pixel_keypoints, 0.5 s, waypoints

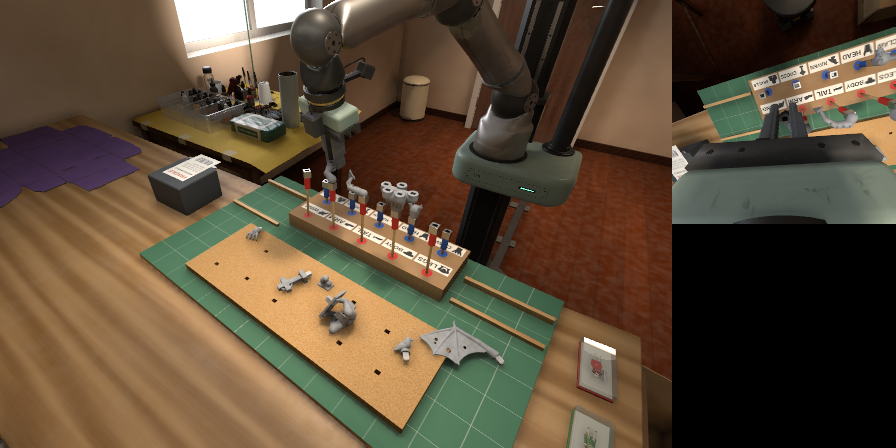R -1 -126 684, 12 66 74, 65 51 -57, 14. Base. Camera 491, 0 -79 -61

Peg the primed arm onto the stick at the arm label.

R490317501492395504506408496 B500500500
